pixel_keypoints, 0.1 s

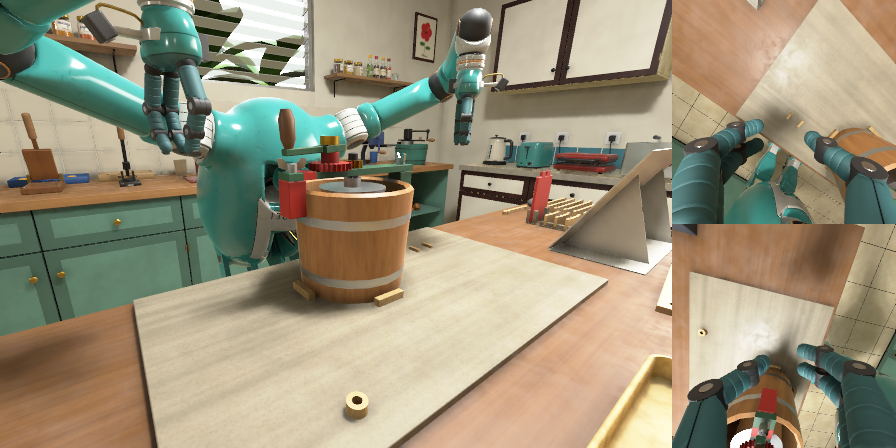R -200 -107 409, -2 96 28, -78 -19 60, 29, tips 0 -24 145, 12 22 146, -12 22 146. L 304 -206 754, 0 96 27, -32 25 -91, 44, tips 0 31 146, 12 -30 147, -12 -30 147. Base. Camera 296, 0 -96 -28

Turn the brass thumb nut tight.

done
